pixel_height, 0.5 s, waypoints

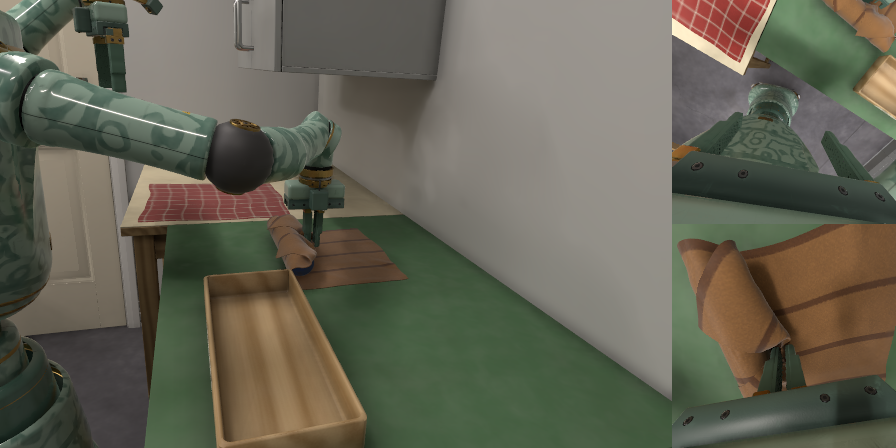R -31 327 853, -2 100 1, 95 1 30, 7. L -384 41 812, 0 100 0, 58 0 -82, 110. Base. Camera 357, 2 32 95, 100 -6 0

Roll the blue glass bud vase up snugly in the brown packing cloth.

R311240028500500500497 L110082316 B500500500
